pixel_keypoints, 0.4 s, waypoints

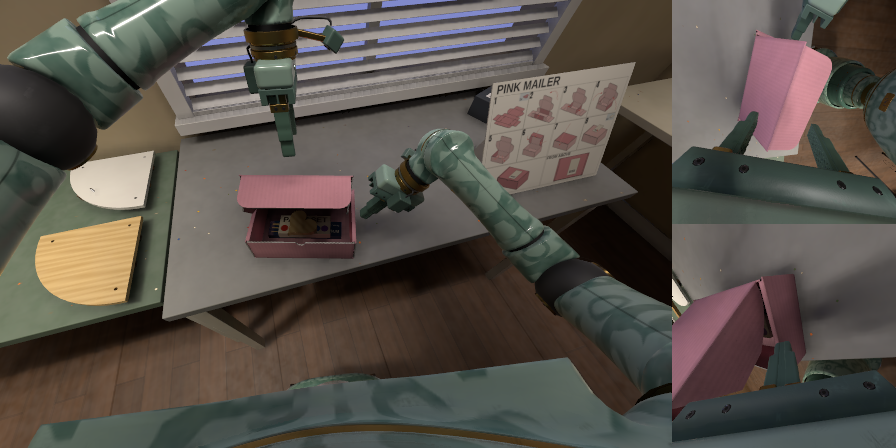R 70 -27 574, -57 47 68, 82 31 48, 0. L -81 -150 430, 3 71 71, 9 70 -71, 70. Base. Head -6 56. Camera 562, 0 -56 -83

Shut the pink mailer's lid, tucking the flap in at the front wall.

R568437499525478496533484502 L446254504453394504459358503 B500500500
